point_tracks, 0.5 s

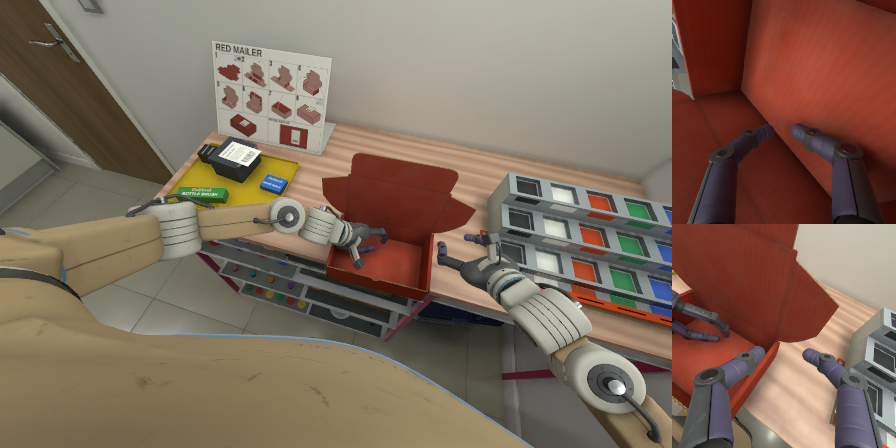R 266 41 565, -10 -39 92, 96 -27 -1, 44, tips 0 -31 146, 0 30 147. L 113 57 709, 65 23 73, -70 54 46, 19, tips 0 16 144, 0 -19 146. Base. Head 17 57. Camera 1531, 0 -54 -84
0: (490.8, 272.1, 0.455)
1: (441.4, 245.4, 0.566)
2: (469.2, 237.7, 0.565)
3: (0.000, -0.031, 0.146)
4: (0.000, 0.030, 0.147)
10: (349.3, 235.2, 0.621)
11: (370.2, 247.0, 0.717)
12: (381.0, 239.9, 0.700)
13: (0.000, 0.016, 0.144)
14: (0.000, -0.019, 0.146)
base: (0.000, 0.000, 0.000)
head: (0.299, 0.999)

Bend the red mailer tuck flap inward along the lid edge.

0: (512.3, 264.8, 0.439)
1: (452.1, 233.5, 0.536)
2: (479.5, 217.5, 0.531)
4: (0.000, 0.029, 0.147)
10: (348.0, 238.7, 0.633)
11: (362.9, 253.7, 0.739)
12: (384.8, 239.7, 0.703)
13: (0.000, 0.057, 0.149)
